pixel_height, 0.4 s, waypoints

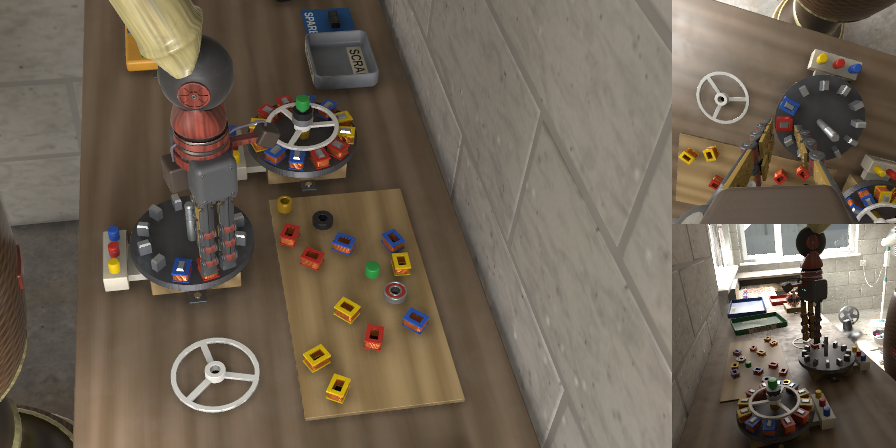R -126 896 820, 0 100 0, -46 0 89, 34. Camera 984, 3 72 70, 100 -4 0

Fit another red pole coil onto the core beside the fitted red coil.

R270224099500457500503
